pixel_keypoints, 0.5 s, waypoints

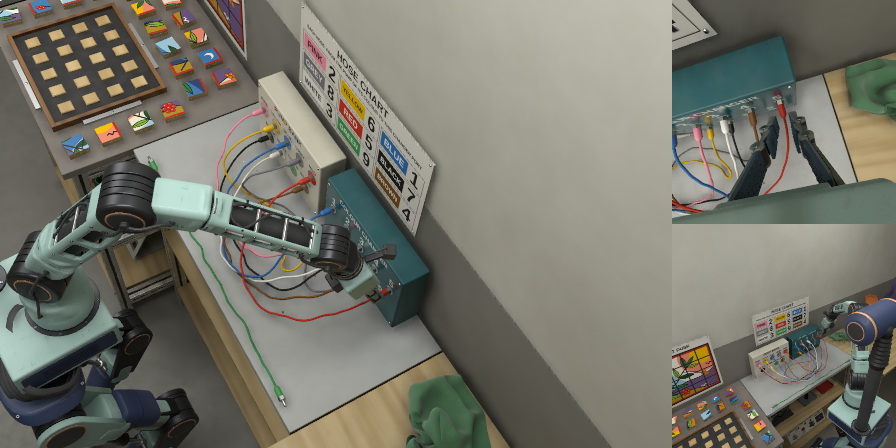R 76 138 1573, 30 35 89, 49 74 -46, 21. Base. Camera 1543, 6 -56 -83

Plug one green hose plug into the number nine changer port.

R456596465481623460479654454 B500500500
